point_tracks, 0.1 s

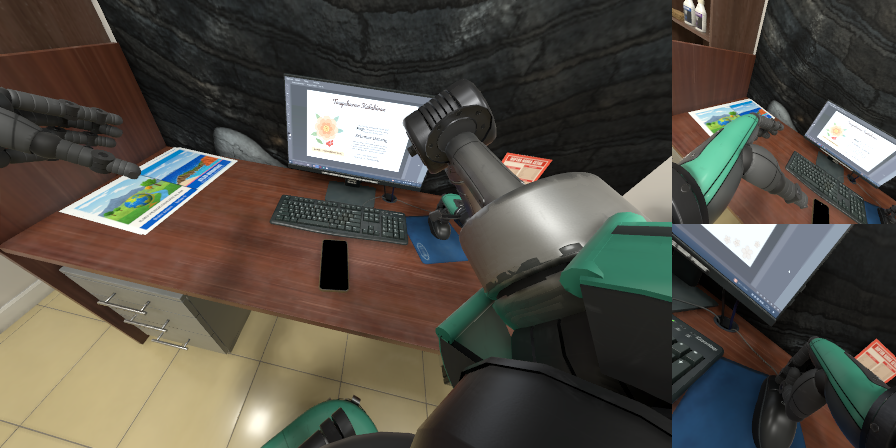R 344 -32 763, -4 35 94, 12 -93 35, 0, tips 21 44 80, 17 47 124, 6 44 74, -10 40 66, -22 39 59. L -255 -93 260, 60 -1 80, 62 63 -47, 96, tips 15 12 123, 21 -106 124, 4 -106 125, -13 -107 122, -28 -104 102. Camera 526, 8 -71 -70
0: (455.2, 197.7, 0.650)
1: (436.2, 216.3, 0.759)
2: (436.0, 210.9, 0.766)
3: (0.021, 0.044, 0.080)
4: (0.017, 0.047, 0.124)
5: (0.006, 0.044, 0.074)
6: (-0.010, 0.040, 0.066)
7: (-0.022, 0.039, 0.059)
10: (-111.6, 96.6, 0.164)
11: (124.4, 168.3, 0.233)
12: (108.0, 121.7, 0.287)
13: (0.015, 0.012, 0.123)
14: (0.021, -0.106, 0.124)
15: (0.004, -0.106, 0.125)
16: (-0.013, -0.107, 0.122)
17: (-0.028, -0.104, 0.102)

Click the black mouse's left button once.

0: (453.5, 193.2, 0.632)
1: (433.6, 213.0, 0.741)
2: (433.1, 207.5, 0.748)
3: (0.021, 0.044, 0.081)
4: (0.017, 0.048, 0.125)
5: (0.006, 0.044, 0.075)
10: (-110.7, 96.4, 0.164)
11: (124.7, 168.0, 0.233)
12: (108.2, 121.6, 0.287)
